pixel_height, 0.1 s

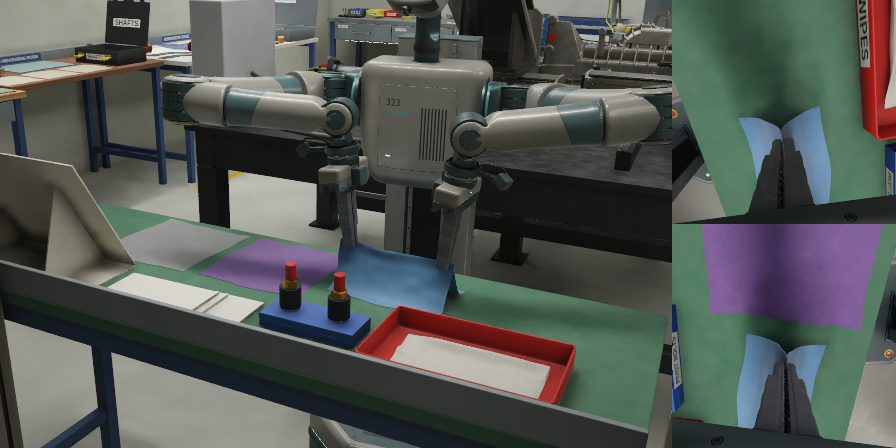R 38 554 1439, 10 99 -6, 49 0 87, 3. L 219 556 1336, -11 99 6, -49 -1 -87, 2. Base. Camera 645, 1 34 94, 100 -1 0

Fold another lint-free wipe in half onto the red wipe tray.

R350223128500500500501 L444242127500500500501
